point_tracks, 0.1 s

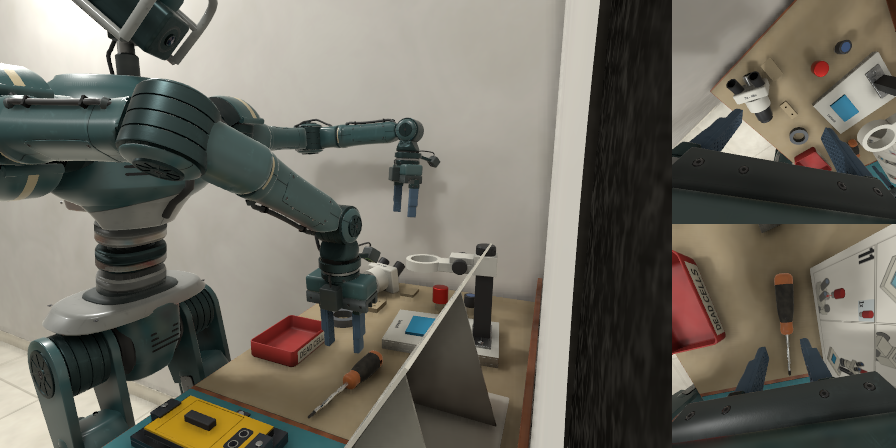R 13 201 694, 5 97 25, 88 8 -48, 45. L 183 -38 1082, -5 99 14, 16 15 -98, 110. Base. Camera 418, -2 -98 -18
0: (339.5, 274.6, 0.663)
1: (326.4, 335.7, 0.709)
2: (359.9, 343.9, 0.678)
10: (406.3, 163.9, 1.065)
11: (411.4, 211.9, 1.019)
12: (395.6, 206.3, 1.146)
base: (0.000, 0.000, 0.000)

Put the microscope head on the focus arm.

0: (339.6, 274.6, 0.663)
1: (326.5, 335.6, 0.709)
2: (359.9, 343.9, 0.678)
10: (400.1, 176.2, 1.100)
11: (408.1, 223.1, 1.055)
12: (386.6, 216.6, 1.177)
